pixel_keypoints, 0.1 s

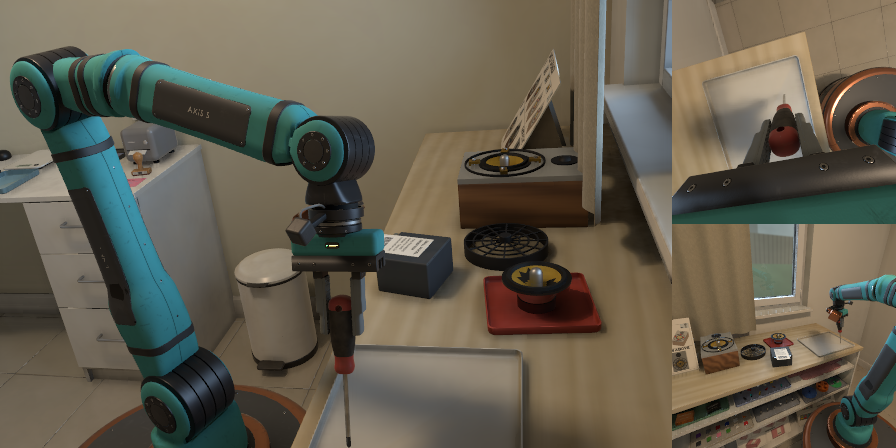R 8 129 859, 5 99 12, -95 1 30, 32. Camera 641, -13 -91 -39

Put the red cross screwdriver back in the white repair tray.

R502526512522666500488665498
